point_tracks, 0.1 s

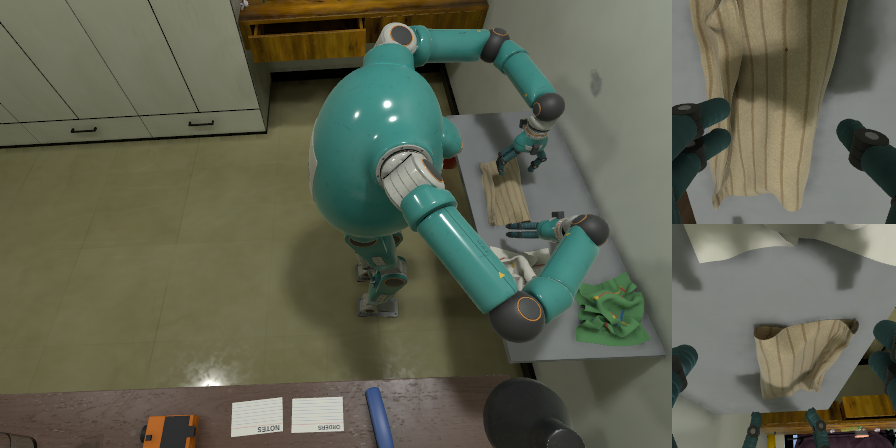R 554 15 1056, 2 0 100, -100 4 2, 119, tips 0 -69 145, 12 67 147, -12 67 146. L 559 -173 1171, 4 54 84, 100 -1 -5, 72, tips 0 45 146, 12 -44 147, -12 -45 147. Base. Camera 1840, -5 -53 -85
0: (558.2, 229.1, 0.936)
1: (558.9, 227.6, 1.055)
2: (508.5, 229.5, 1.057)
3: (0.000, -0.069, 0.145)
4: (0.012, 0.067, 0.147)
5: (-0.012, 0.067, 0.146)
10: (530.7, 138.8, 1.071)
11: (530.9, 166.9, 1.169)
12: (500.4, 167.3, 1.173)
13: (0.000, 0.045, 0.146)
14: (0.012, -0.044, 0.147)
15: (-0.012, -0.045, 0.147)
base: (0.000, 0.000, 0.000)

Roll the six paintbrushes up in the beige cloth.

0: (558.2, 229.1, 0.936)
1: (558.8, 227.6, 1.055)
2: (508.6, 229.5, 1.057)
3: (0.000, -0.068, 0.145)
10: (531.7, 145.4, 1.070)
11: (531.9, 173.1, 1.169)
12: (501.3, 173.3, 1.173)
15: (-0.012, -0.044, 0.146)
